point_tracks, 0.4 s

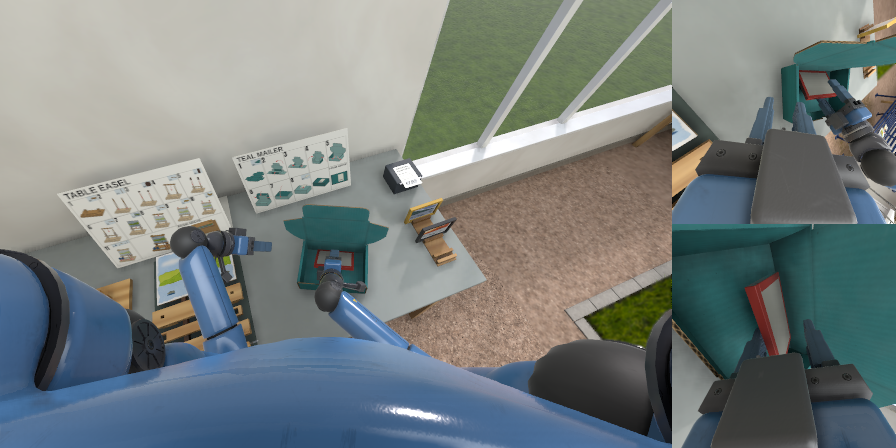R -6 127 868, 5 -26 96, 6 -96 -27, 54. L -222 68 780, 53 11 84, 85 1 -53, 30. Base. Camera 887, 0 -50 -86
0: (330.9, 276.7, 0.753)
1: (332.6, 270.3, 0.878)
2: (333.9, 250.1, 0.859)
10: (227.5, 243.5, 0.679)
11: (267.9, 245.8, 0.766)
12: (256.5, 244.9, 0.793)
base: (0.000, 0.000, 0.000)

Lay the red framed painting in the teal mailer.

0: (331.9, 263.7, 0.773)
1: (332.3, 276.7, 0.889)
2: (334.6, 244.9, 0.896)
10: (227.4, 243.5, 0.679)
11: (267.8, 245.8, 0.766)
12: (256.4, 244.9, 0.793)
